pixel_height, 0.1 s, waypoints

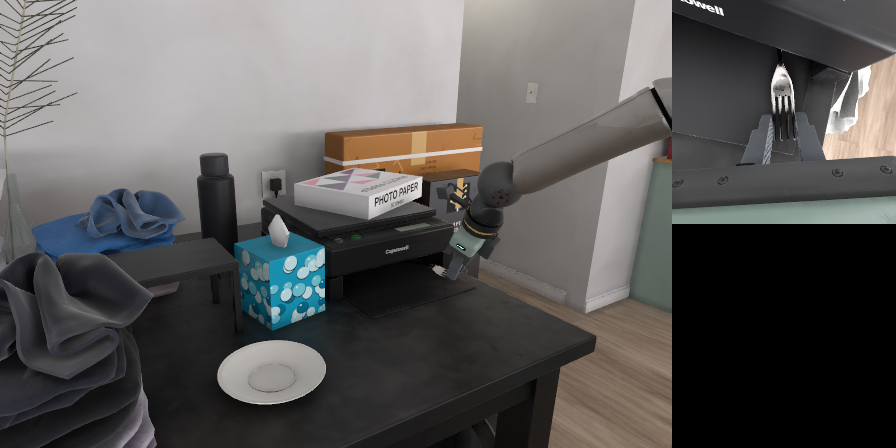R 240 375 897, -16 87 46, 64 -26 72, 23. Camera 414, 0 30 95, 100 0 0

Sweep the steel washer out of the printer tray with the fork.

R446264032503502498477
